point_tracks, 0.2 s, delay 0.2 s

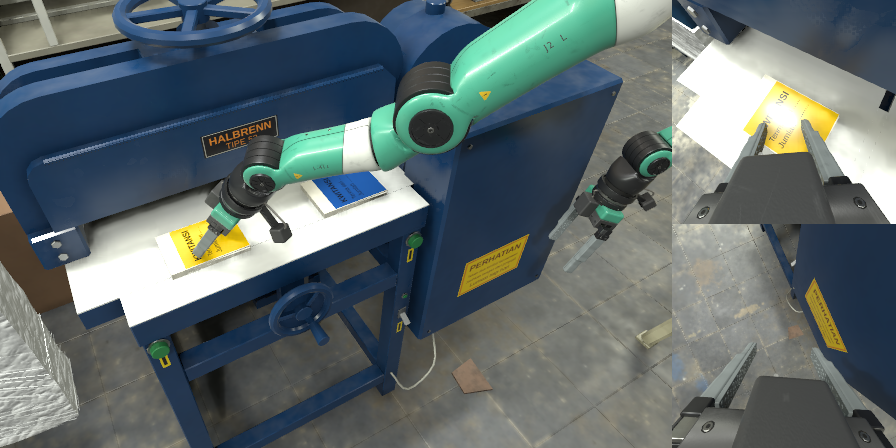R 453 52 1030, -31 70 64, -1 -68 74, 80. L -217 26 886, -50 44 74, 41 -63 66, 50. Base. Camera 1388, 0 -72 -70
0: (600.3, 205.6, 0.953)
1: (570.3, 267.5, 0.994)
2: (553.8, 231.8, 1.067)
10: (233.8, 205.3, 0.797)
11: (220.2, 225.1, 0.909)
12: (197.1, 251.6, 0.863)
base: (0.000, 0.000, 0.000)

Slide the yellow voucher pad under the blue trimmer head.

0: (600.5, 205.5, 0.954)
1: (570.5, 267.4, 0.994)
2: (554.0, 231.6, 1.067)
10: (255.9, 192.1, 0.824)
11: (240.2, 213.1, 0.936)
12: (218.7, 238.3, 0.890)
base: (0.000, 0.000, -0.001)
